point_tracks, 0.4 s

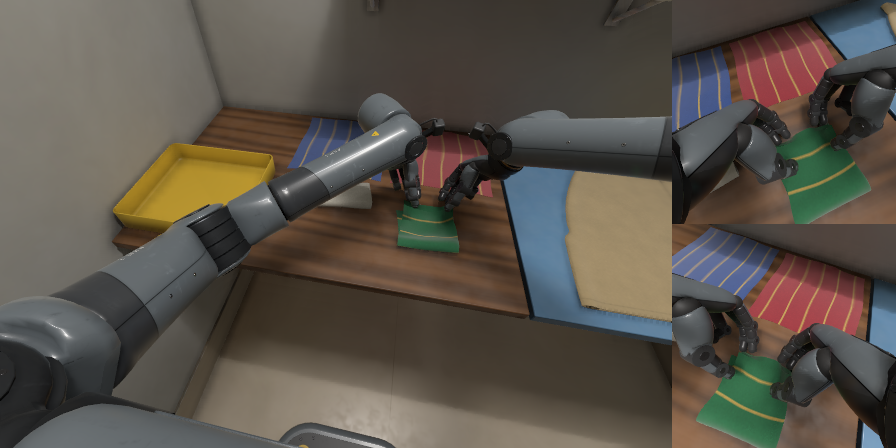R 253 -52 681, -45 77 46, 17 -42 89, 33, tips 17 23 124, 26 72 125, 6 71 125, -13 40 67. L 178 -61 689, 31 88 35, -19 42 -89, 34, tips 17 -22 123, 26 -72 124, 6 -72 124, -13 -40 66. Base. Head 11 50. Camera 547, 0 -64 -77
0: (483.1, 153.6, 0.626)
1: (449.1, 204.3, 0.658)
2: (445.5, 196.0, 0.704)
3: (0.017, 0.023, 0.124)
4: (0.026, 0.072, 0.125)
5: (0.006, 0.071, 0.125)
6: (-0.013, 0.040, 0.067)
10: (400.6, 145.3, 0.648)
11: (413.7, 200.5, 0.665)
12: (412.6, 192.6, 0.713)
13: (0.017, -0.022, 0.123)
14: (0.026, -0.072, 0.124)
15: (0.006, -0.072, 0.124)
16: (-0.013, -0.040, 0.066)
base: (0.000, 0.000, 0.000)
head: (0.199, 0.880)

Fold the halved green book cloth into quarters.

0: (483.6, 152.8, 0.625)
1: (449.7, 203.8, 0.655)
2: (445.8, 195.2, 0.704)
3: (0.017, 0.021, 0.124)
4: (0.026, 0.073, 0.125)
5: (0.006, 0.073, 0.125)
6: (-0.014, 0.040, 0.067)
10: (400.8, 144.5, 0.646)
11: (413.9, 200.0, 0.663)
12: (412.8, 191.8, 0.713)
13: (0.017, -0.021, 0.123)
14: (0.025, -0.073, 0.124)
15: (0.006, -0.073, 0.124)
16: (-0.013, -0.039, 0.066)
